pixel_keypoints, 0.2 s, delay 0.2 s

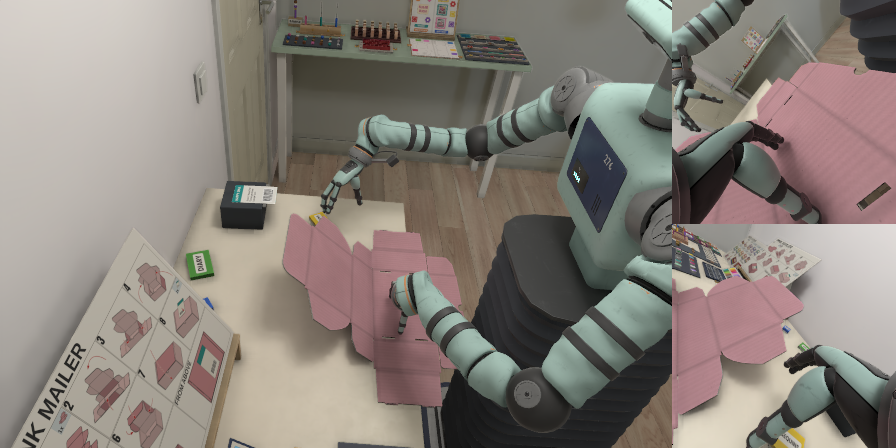R 20 -47 1292, -3 90 44, -84 22 -50, 81, tips 13 -10 103, 18 89 104, 4 90 106. L 141 200 1155, -13 75 65, 2 66 -75, 81, tips 13 10 103, 18 -89 104, 3 -90 105. Base. Camera 907, 6 -76 -64

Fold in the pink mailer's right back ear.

R525432523527479542505501530t500500500i500500500m500500500 L571584509562663508558611508t500499500i500500500 B500500500
